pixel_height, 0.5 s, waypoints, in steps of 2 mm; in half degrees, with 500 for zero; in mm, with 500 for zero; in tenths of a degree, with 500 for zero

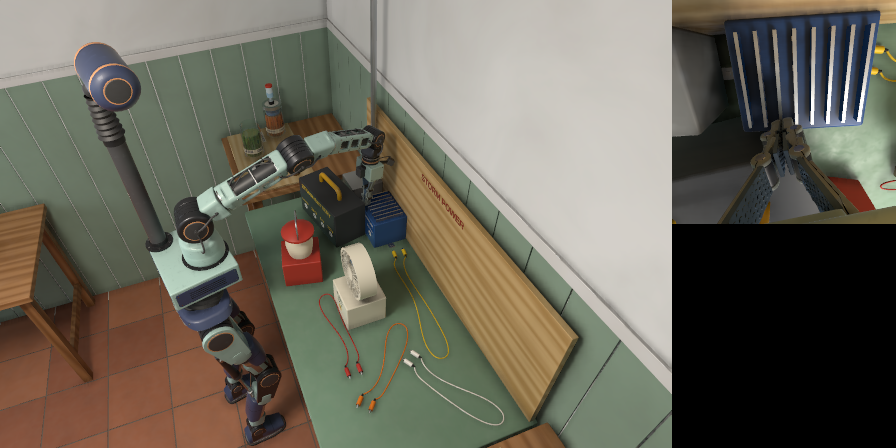R 56 1190 1388, -8 100 -4, 52 1 -85, 0. Base. Camera 2149, -4 69 73, 100 5 0

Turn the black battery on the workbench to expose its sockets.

R359204477499505500505 B501500500
